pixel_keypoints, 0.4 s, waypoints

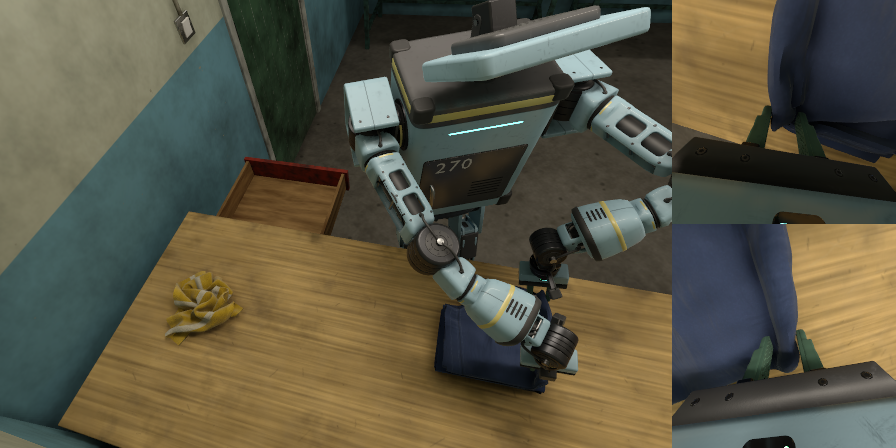R 513 356 948, 32 52 79, 92 5 -40, 34. L 563 199 1062, 26 69 68, -92 -4 39, 33. Base. Camera 1893, -10 -59 -80

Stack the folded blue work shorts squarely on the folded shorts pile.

R712696498690709501725718491 L707566497689603501719608491 B500500500
